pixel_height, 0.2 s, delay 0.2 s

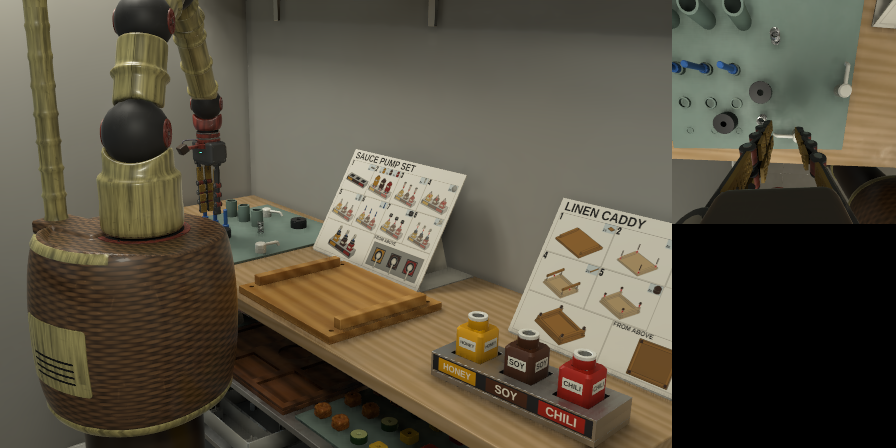R -339 542 2063, 1 100 -2, 68 -2 -73, 36. Base. Camera 664, 0 28 96, 100 0 0

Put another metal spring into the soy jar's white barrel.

R203213087502501501500
